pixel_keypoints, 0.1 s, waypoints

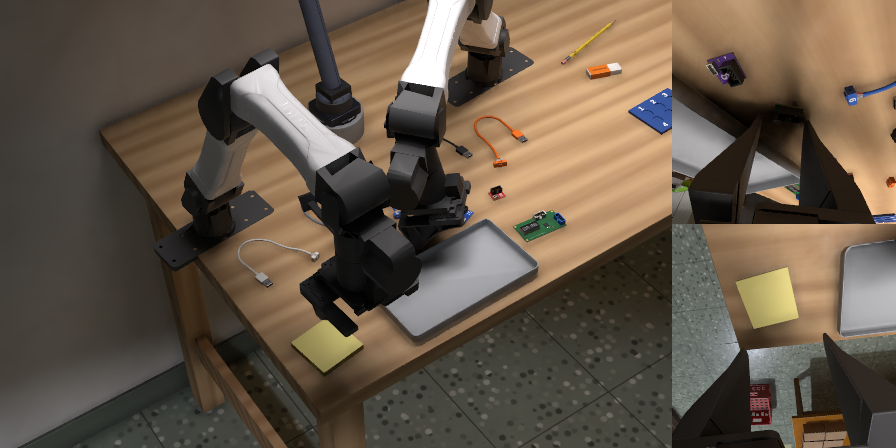R 7 102 1553, 5 67 74, 78 -49 39, 75. L 130 17 1776, 30 70 65, 22 -71 66, 42. Camera 1292, -5 -70 -71

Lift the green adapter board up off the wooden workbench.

L560433499583496498577534501
